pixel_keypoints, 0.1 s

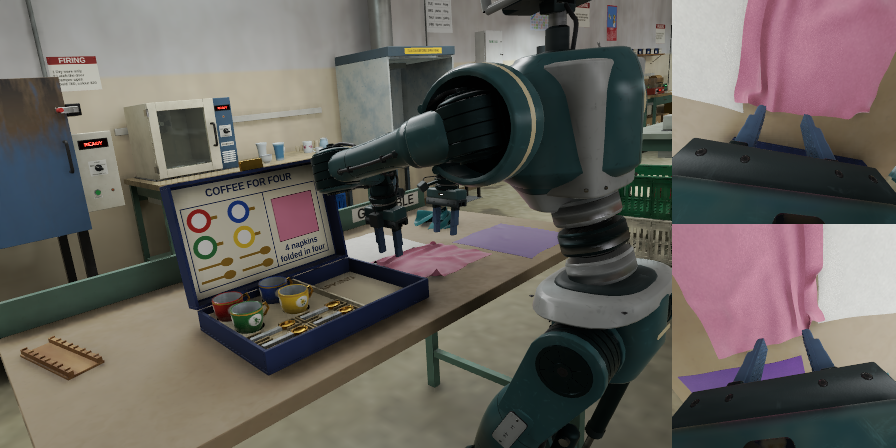R 320 16 1434, 1 98 19, -63 -14 76, 50. L 144 69 1297, 17 94 31, 64 13 -75, 50. Base. Camera 449, -10 -97 -24

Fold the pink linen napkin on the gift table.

R615444488623508488604503488 L552471486569539486549533487 B500500500
